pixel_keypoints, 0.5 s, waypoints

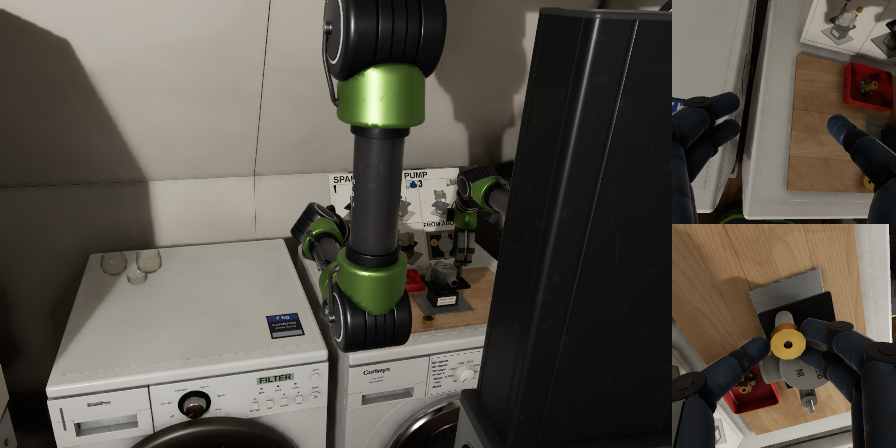R 323 86 1427, -3 93 35, 3 36 -93, 22, tips 0 -20 145, 12 21 147, -12 18 147. L 11 80 1295, -6 41 91, 95 -26 18, 67, tips 0 43 145, 12 -41 146, -12 -42 147. Base. Camera 772, 3 -92 -40

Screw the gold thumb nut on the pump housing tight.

R627483501621545493623550507t500523489i500480492m500482491 L508519500522540501485557500i500499500m500499500 B500500500
